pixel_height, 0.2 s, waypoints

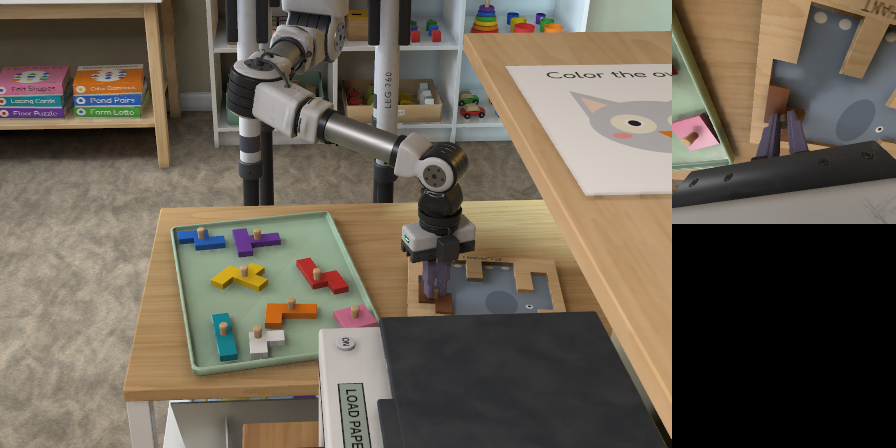R 173 864 1290, 1 100 -1, 94 -1 35, 12. Base. Camera 903, 0 50 87, 100 -1 0

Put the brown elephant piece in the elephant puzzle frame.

R434287039500499500509 B499500500
